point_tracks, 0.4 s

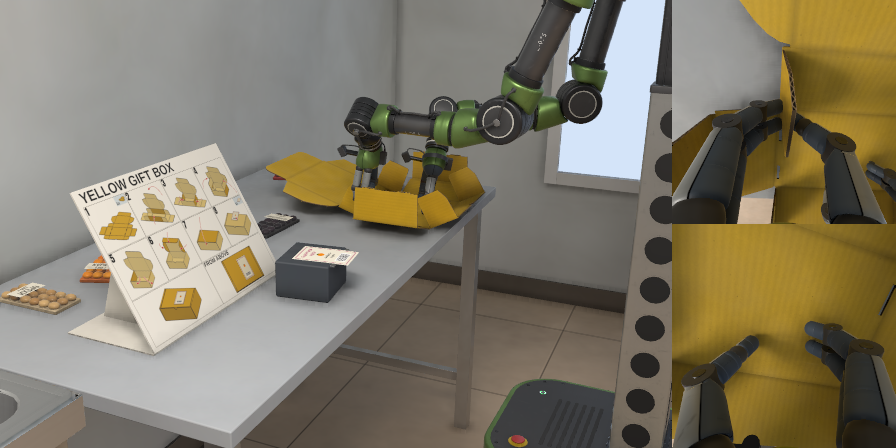R 233 -55 2116, -16 90 40, 11 -39 92, 51, tips 0 -37 145, 12 31 147, -12 31 147. L 73 -62 2042, -10 93 36, 45 -28 85, 0, tips 0 7 144, 12 -8 146, -12 -7 147. Base. Camera 632, 0 -95 -31
0: (433.5, 159.2, 2.068)
1: (424.0, 207.1, 2.084)
2: (424.2, 197.3, 2.149)
3: (0.000, -0.037, 0.145)
4: (0.012, 0.031, 0.147)
5: (-0.012, 0.031, 0.147)
10: (369.4, 152.9, 2.000)
11: (365.5, 197.5, 2.051)
12: (362.2, 199.5, 2.034)
13: (0.000, 0.007, 0.144)
14: (0.012, -0.008, 0.146)
15: (-0.012, -0.007, 0.147)
base: (0.000, 0.000, 0.000)

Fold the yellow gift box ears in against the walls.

0: (433.3, 164.5, 2.069)
1: (423.9, 212.6, 2.086)
2: (424.4, 200.8, 2.156)
3: (0.000, -0.043, 0.148)
10: (398.5, 167.9, 1.975)
11: (378.9, 205.7, 2.041)
12: (375.7, 207.9, 2.024)
13: (0.000, -0.007, 0.136)
14: (0.012, 0.004, 0.141)
15: (-0.012, 0.007, 0.141)
